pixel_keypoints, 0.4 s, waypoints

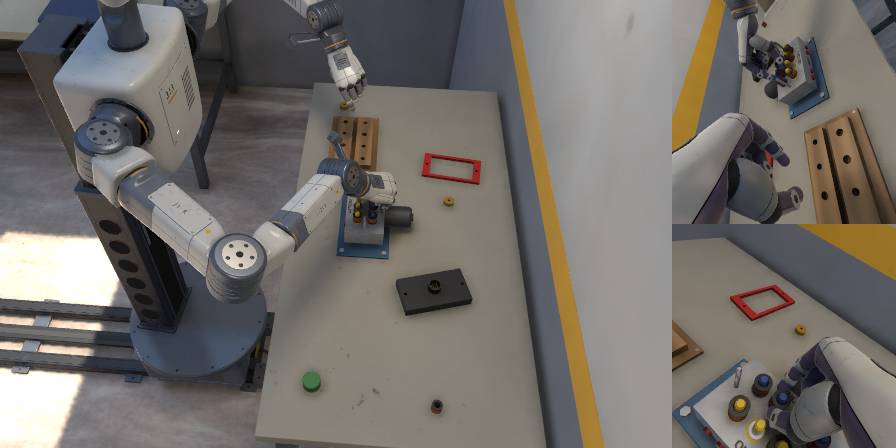R 90 -64 1429, -7 37 93, 97 -21 15, 8, tips 15 31 124, 15 63 125, 7 45 62, -10 43 55, -22 42 50. L 36 -319 1548, 25 56 79, -27 -75 61, 14, tips 15 -26 124, 15 -67 126, 6 -43 74, -10 -41 66, -21 -39 59. Base. Camera 1144, 0 -63 -77

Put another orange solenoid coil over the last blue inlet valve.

R544408473531446475545442475t500495500i500504500m500500502r500499501l501499501 L501264500511309501514323498t500500500i501500500m500500500r500500500l500500500 B500500500
